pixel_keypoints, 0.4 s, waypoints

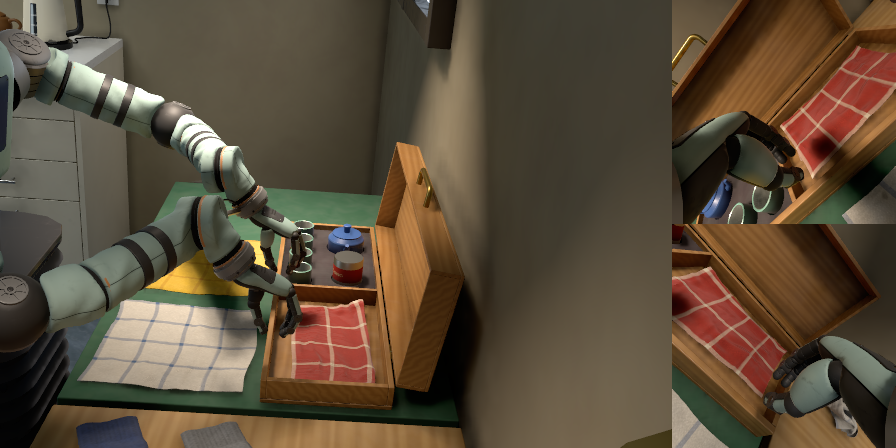R -94 157 1134, -2 92 39, 100 1 1, 17, tips 13 25 105, 18 54 105, 4 54 105. L -96 76 1319, -2 92 40, -100 -1 -1, 15, tips 13 -26 105, 18 -53 106, 3 -54 105. Base. Camera 1483, 8 -91 -40

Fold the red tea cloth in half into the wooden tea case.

R468565509465670510482668509t500506499i500494499m500497500 L470486505469580505483579504t500497500i500504500m500506500 B500500500
